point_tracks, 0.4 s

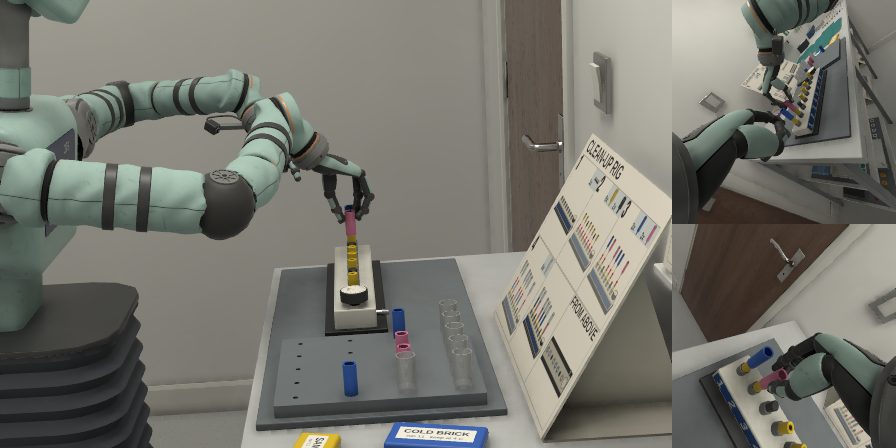R 21 -16 1830, 13 95 27, 94 -21 26, 13, tips 12 26 105, 20 51 107, 6 53 105. L -90 -78 1994, 23 97 5, -60 10 79, 0, tips 28 -65 80, 24 -92 102, 5 -34 53. Base. Camera 576, -7 -96 -26
0: (338.3, 141.6, 1.798)
1: (338.4, 215.1, 1.826)
2: (357.5, 211.0, 1.835)
3: (0.012, 0.026, 0.105)
4: (0.020, 0.051, 0.107)
5: (0.006, 0.053, 0.105)
10: (268.8, 113.1, 1.987)
11: (281.5, 179.7, 2.002)
12: (287.9, 178.2, 1.986)
13: (0.028, -0.065, 0.080)
14: (0.024, -0.092, 0.102)
15: (0.005, -0.034, 0.053)
base: (0.000, 0.000, 0.000)

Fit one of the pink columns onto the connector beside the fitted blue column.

0: (338.4, 139.1, 1.796)
1: (332.4, 214.1, 1.822)
2: (363.7, 207.3, 1.836)
3: (0.013, 0.015, 0.104)
4: (0.020, 0.064, 0.105)
5: (0.006, 0.065, 0.105)
10: (268.7, 113.1, 1.987)
11: (281.4, 179.7, 2.002)
12: (287.8, 178.2, 1.986)
13: (0.028, -0.066, 0.079)
